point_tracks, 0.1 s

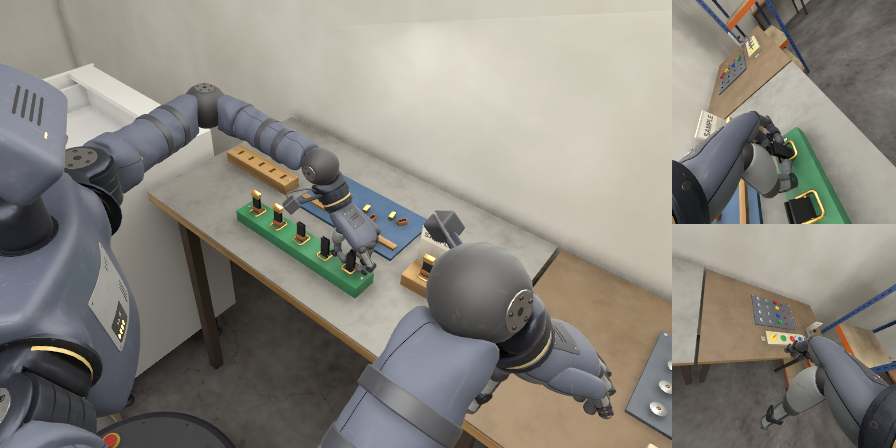R 193 173 525, -3 75 66, 97 -12 19, 96, tips 15 -12 123, 21 106 124, 4 106 125, -13 107 122, -28 104 102. L 33 89 1056, -3 75 66, -76 -45 47, 15, tips 18 -26 107, 18 -66 108, 6 -45 63, -10 -43 56, -22 -42 51. Base. Camera 802, 3 -75 -66
0: (561.9, 318.3, 0.445)
1: (471.4, 402.5, 0.514)
2: (573.9, 381.7, 0.535)
3: (0.015, -0.012, 0.123)
4: (0.021, 0.106, 0.124)
5: (0.004, 0.106, 0.125)
6: (-0.013, 0.107, 0.122)
7: (-0.028, 0.104, 0.102)
10: (354.4, 222.4, 0.977)
11: (344.6, 262.1, 1.065)
12: (357.6, 270.3, 1.048)
13: (0.018, -0.026, 0.107)
14: (0.018, -0.066, 0.108)
15: (0.006, -0.045, 0.063)
16: (-0.010, -0.043, 0.056)
17: (-0.022, -0.042, 0.051)
base: (0.000, 0.000, 0.000)

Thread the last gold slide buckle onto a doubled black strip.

0: (561.9, 318.4, 0.445)
1: (471.4, 402.6, 0.514)
2: (573.8, 381.7, 0.535)
10: (354.1, 226.2, 0.984)
11: (347.1, 267.0, 1.067)
12: (354.6, 271.7, 1.058)
13: (0.017, -0.030, 0.104)
14: (0.019, -0.059, 0.105)
16: (-0.011, -0.042, 0.056)
17: (-0.021, -0.042, 0.050)
